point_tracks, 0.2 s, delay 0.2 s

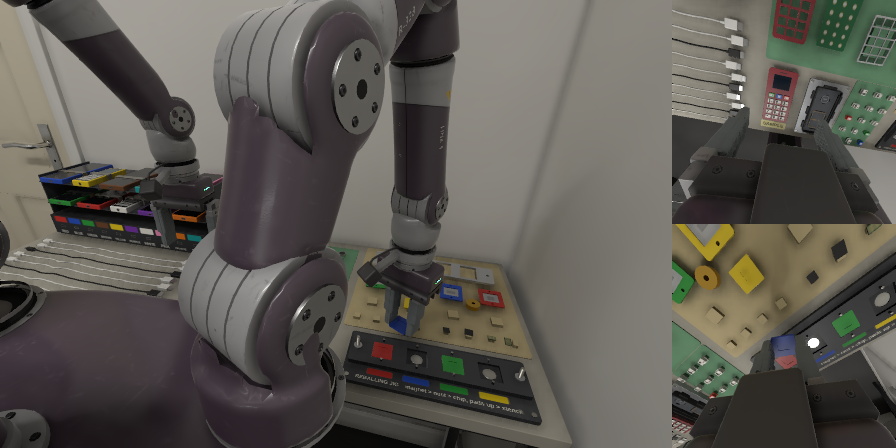R 114 166 548, -2 90 44, 73 31 -60, 32. L -271 31 605, -1 90 43, 98 10 -19, 94. Base. Camera 438, 1 -90 -44
0: (409.4, 260.4, 0.495)
1: (388.5, 312.0, 0.564)
2: (414.4, 326.8, 0.533)
10: (179.5, 178.5, 0.553)
11: (219.5, 242.6, 0.594)
12: (166.1, 235.8, 0.616)
base: (0.000, 0.000, 0.000)

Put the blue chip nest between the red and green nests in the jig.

0: (426.9, 280.3, 0.459)
1: (401.7, 338.2, 0.518)
2: (432.1, 345.0, 0.506)
10: (179.6, 178.5, 0.552)
11: (219.5, 242.6, 0.594)
12: (166.2, 235.8, 0.616)
